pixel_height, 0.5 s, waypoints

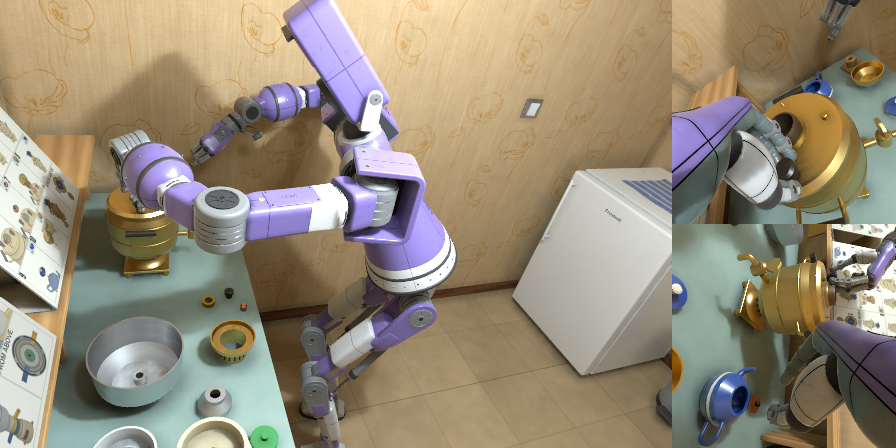R -320 708 1292, -64 76 13, -20 1 -98, 14, tips 15 26 124, 15 67 125, 6 44 75, -10 41 66. L -378 665 960, 1 100 0, 46 -1 -89, 21, tips 15 -26 124, 24 -62 126, 6 -63 126, -10 -43 55. Base. Camera 909, 9 56 83, 99 -16 0

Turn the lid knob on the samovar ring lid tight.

R197160202t501500500i501500500m499500500r500500500 L139202245499403500511t500503500i499490500m500493499r500502506 B500500500
